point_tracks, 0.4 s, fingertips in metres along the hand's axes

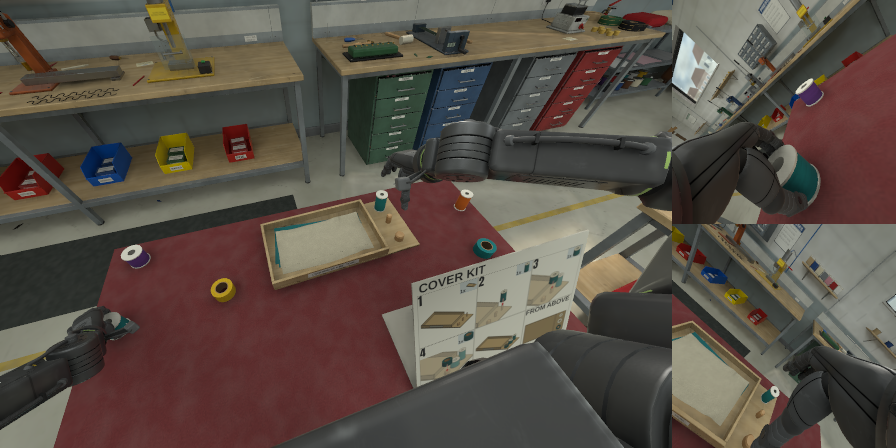R 126 -79 537, -4 53 85, -31 -81 50, 81, tips 13 -11 103, 18 86 105, 3 90 106, -10 90 102, -23 88 86. L -564 254 629, -20 47 86, 70 68 -21, 49, tips 12 -8 105, 18 -69 105, 3 -70 105, -11 -65 102, -23 -67 92. Base. Head -18 50. Camera 679, 0 -64 -77
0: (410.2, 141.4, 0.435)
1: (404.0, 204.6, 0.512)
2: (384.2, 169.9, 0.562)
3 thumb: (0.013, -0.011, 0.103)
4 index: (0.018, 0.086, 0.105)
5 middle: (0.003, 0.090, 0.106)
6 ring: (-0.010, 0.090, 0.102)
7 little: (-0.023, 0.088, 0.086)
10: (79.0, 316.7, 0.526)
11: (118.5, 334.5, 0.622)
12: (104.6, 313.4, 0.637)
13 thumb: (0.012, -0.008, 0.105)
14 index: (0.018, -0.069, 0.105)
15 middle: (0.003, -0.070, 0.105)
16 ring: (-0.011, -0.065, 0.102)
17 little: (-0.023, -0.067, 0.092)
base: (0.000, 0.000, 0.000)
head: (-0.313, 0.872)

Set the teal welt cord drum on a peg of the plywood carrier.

0: (410.3, 141.4, 0.435)
1: (404.0, 204.6, 0.512)
2: (384.2, 169.9, 0.562)
3 thumb: (0.013, -0.010, 0.103)
4 index: (0.018, 0.089, 0.104)
10: (76.1, 315.3, 0.520)
11: (114.7, 331.0, 0.617)
12: (104.0, 314.7, 0.629)
13 thumb: (0.014, -0.019, 0.104)
14 index: (0.017, -0.062, 0.106)
15 middle: (0.003, -0.064, 0.105)
16 ring: (-0.011, -0.063, 0.102)
17 little: (-0.023, -0.065, 0.092)
head: (-0.311, 0.873)
